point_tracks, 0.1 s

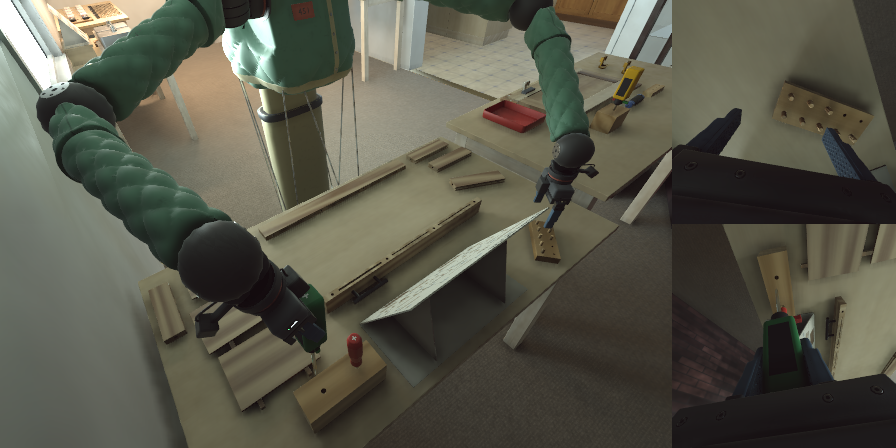R -45 153 522, 38 54 75, -59 -48 65, 42. L 620 -38 1001, 7 72 69, -15 69 -70, 104. Base. Camera 782, -7 -72 -69
0: (264.5, 291.3, 0.432)
1: (317.2, 335.2, 0.502)
2: (295.9, 308.7, 0.542)
10: (558.4, 177.5, 0.918)
11: (548.6, 224.5, 0.957)
12: (536.8, 196.9, 1.044)
base: (0.000, 0.000, 0.000)

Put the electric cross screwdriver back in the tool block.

0: (263.3, 314.6, 0.432)
1: (316.9, 346.6, 0.509)
2: (299.6, 322.3, 0.542)
10: (558.4, 177.4, 0.918)
11: (548.6, 224.4, 0.957)
12: (536.8, 196.8, 1.044)
